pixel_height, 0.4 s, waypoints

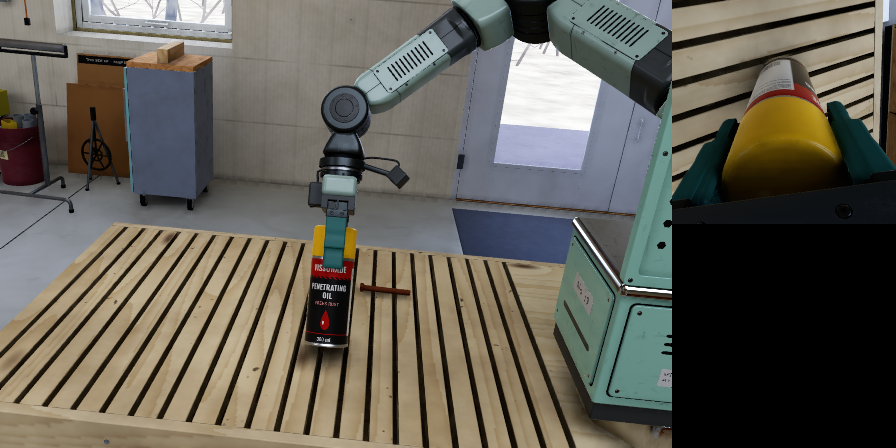R 25 421 861, -3 90 -44, -6 -44 -89, 66. Camera 550, 3 39 92, 100 -7 0

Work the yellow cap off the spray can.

R335257118471501503490
